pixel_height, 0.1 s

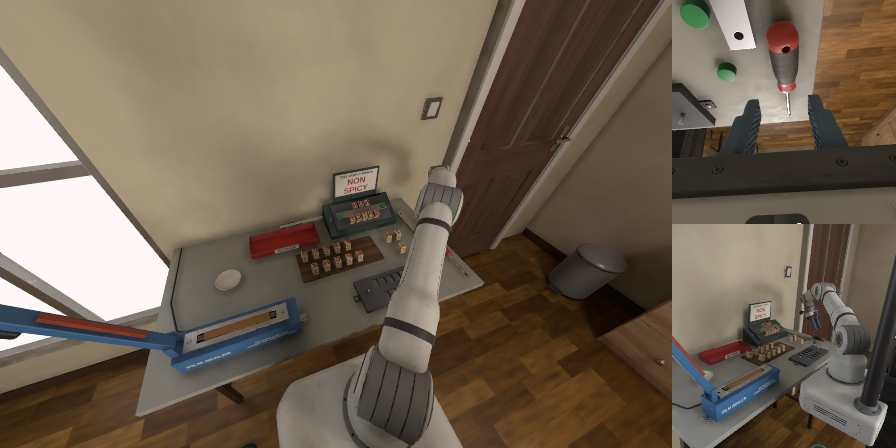R 439 631 660, 18 85 -49, 94 0 34, 44. Base. Camera 724, 0 67 74, 100 0 0

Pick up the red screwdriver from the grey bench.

R441235058500501500500 B500500500
